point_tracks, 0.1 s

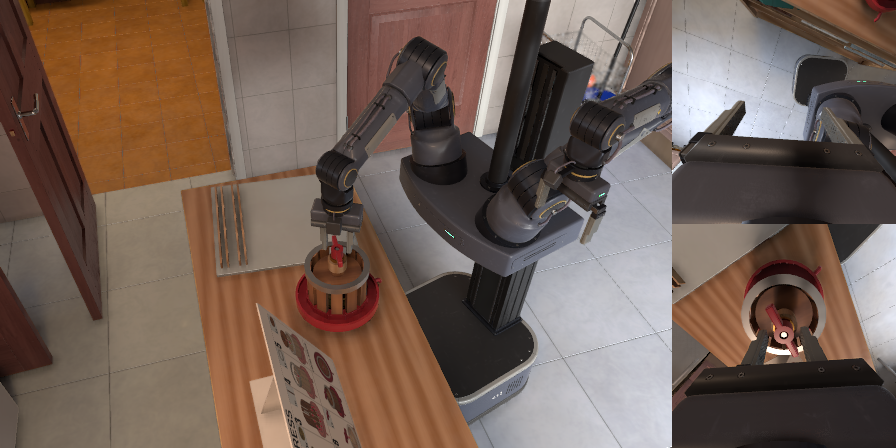R 3 50 1411, 0 72 69, 98 13 -14, 47. L 450 -10 1201, 0 72 70, -52 -60 61, 110. Base. Camera 1233, 0 -72 -69
0: (336.1, 206.3, 1.328)
1: (322.3, 242.4, 1.416)
2: (350.4, 246.3, 1.406)
10: (578.9, 170.9, 1.117)
11: (538.2, 199.2, 1.241)
12: (587.3, 237.9, 1.161)
base: (0.000, 0.000, 0.000)

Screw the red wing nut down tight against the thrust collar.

0: (341.9, 190.7, 1.325)
1: (327.8, 227.9, 1.413)
2: (355.9, 231.7, 1.403)
10: (578.9, 170.7, 1.118)
11: (538.2, 199.0, 1.241)
12: (587.3, 237.7, 1.161)
